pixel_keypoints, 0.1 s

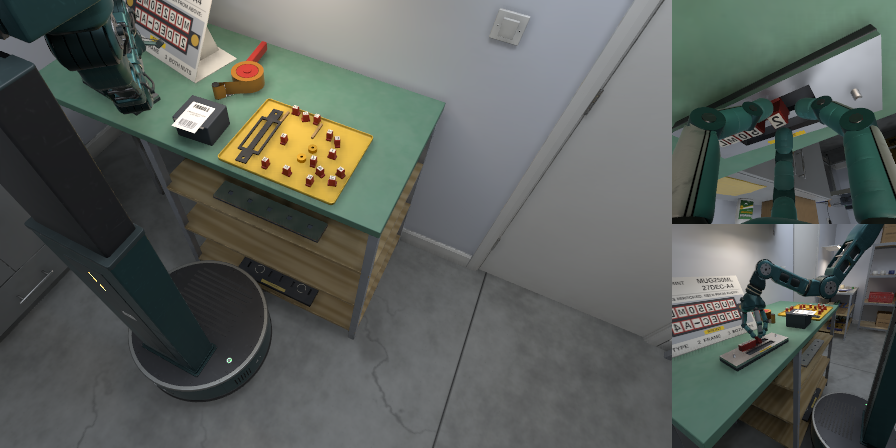R -662 -469 1355, -28 67 69, -3 71 -70, 26, tips 0 -21 153, 18 10 153, -19 11 153. Base. Camera 1836, 5 -56 -82

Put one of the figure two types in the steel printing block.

R293231503297280503292290503i500500500m500500500 B500500500
